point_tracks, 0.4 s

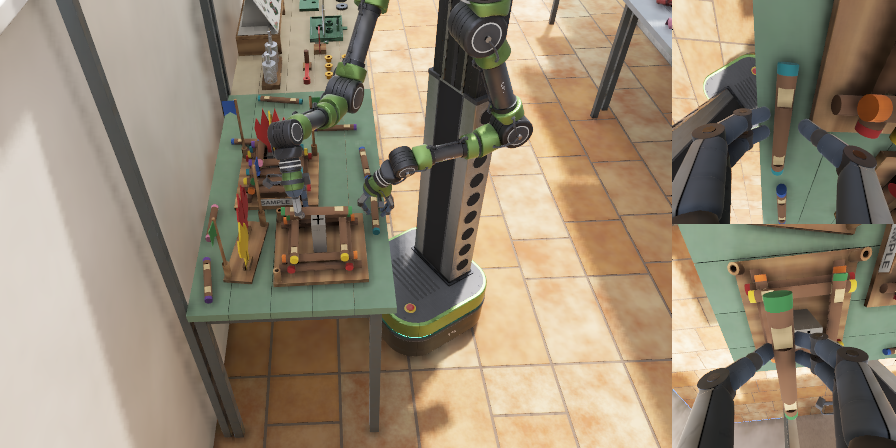R -100 -41 1683, 15 66 73, -3 -74 68, 18, tips 0 -18 144, 12 17 146, -12 17 146. L 130 -43 1921, 0 63 78, -100 1 0, 30, tips 0 25 145, 12 -23 146, -12 -23 147. Base. Camera 2203, -4 -71 -71
0: (292.0, 178.7, 1.595)
1: (300.4, 213.5, 1.670)
2: (300.4, 204.1, 1.696)
3: (0.000, -0.018, 0.144)
4: (0.012, 0.017, 0.146)
5: (-0.012, 0.017, 0.146)
10: (376.6, 185.0, 1.828)
11: (367.0, 209.9, 1.921)
12: (382.4, 209.8, 1.921)
13: (0.000, 0.025, 0.145)
14: (0.012, -0.023, 0.146)
15: (-0.012, -0.023, 0.147)
base: (0.000, 0.000, 0.000)

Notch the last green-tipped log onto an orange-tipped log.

0: (295.0, 209.8, 1.642)
1: (302.5, 240.7, 1.722)
2: (302.5, 234.8, 1.738)
3: (0.000, 0.002, 0.136)
4: (0.012, -0.001, 0.138)
5: (-0.012, 0.000, 0.138)
10: (376.5, 184.9, 1.828)
11: (367.0, 209.9, 1.921)
12: (382.3, 209.8, 1.921)
14: (0.012, -0.024, 0.147)
15: (-0.012, -0.022, 0.147)
